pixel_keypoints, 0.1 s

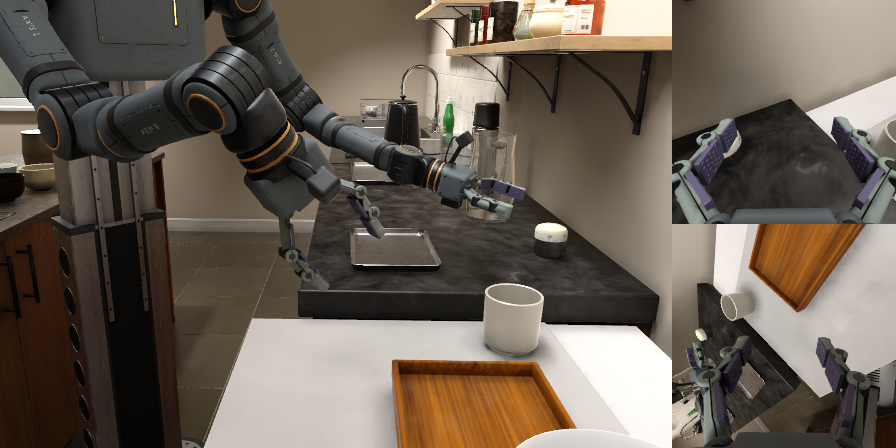R 11 33 653, 50 70 51, -72 67 -21, 78. L 336 -38 1045, 87 35 -36, -47 30 -83, 106. Camera 380, 0 -96 -28

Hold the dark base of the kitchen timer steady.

R453427500 L628441524690488556681462563
